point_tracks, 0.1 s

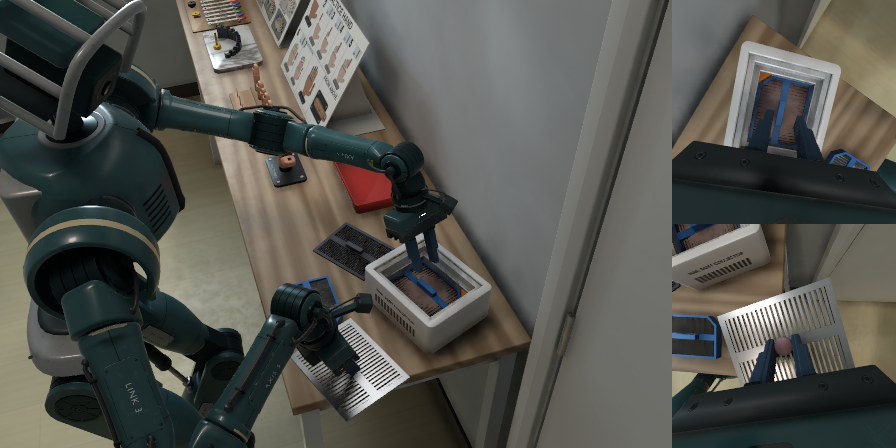R 19 233 1172, 37 53 76, 52 56 -64, 23. L 171 71 1327, 25 87 42, -80 43 -41, 30. Base. Camera 1095, -5 -73 -68
0: (318.8, 331.1, 1.080)
1: (339.7, 351.8, 1.185)
2: (353.0, 369.1, 1.158)
10: (411.5, 204.7, 1.276)
11: (414.6, 265.8, 1.317)
12: (434.1, 254.0, 1.338)
base: (0.000, 0.000, 0.000)

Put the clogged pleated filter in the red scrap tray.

0: (318.7, 330.8, 1.080)
1: (343.0, 356.0, 1.178)
2: (349.3, 364.3, 1.165)
10: (411.7, 209.3, 1.282)
11: (415.3, 269.9, 1.323)
12: (434.6, 258.0, 1.343)
